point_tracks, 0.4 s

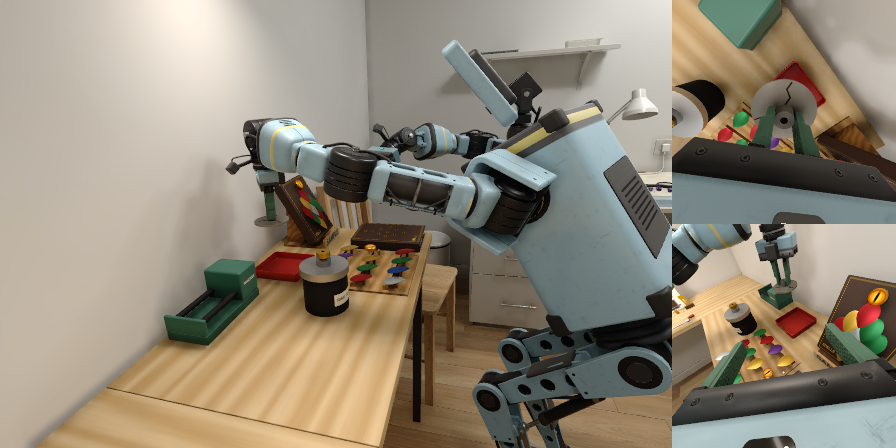R 79 -158 1213, -69 57 -45, -65 -20 73, 110. L -172 -28 1044, 6 95 31, -27 -29 92, 25. Base. Camera 479, -6 -95 -32
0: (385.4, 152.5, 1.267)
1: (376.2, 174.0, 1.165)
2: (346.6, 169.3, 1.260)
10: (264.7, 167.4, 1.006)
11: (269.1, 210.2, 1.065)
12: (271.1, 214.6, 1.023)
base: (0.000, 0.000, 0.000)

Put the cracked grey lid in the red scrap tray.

0: (385.4, 152.5, 1.267)
1: (376.2, 173.9, 1.165)
2: (346.6, 169.3, 1.260)
10: (269.1, 177.2, 1.025)
11: (273.2, 220.0, 1.072)
12: (275.4, 222.0, 1.054)
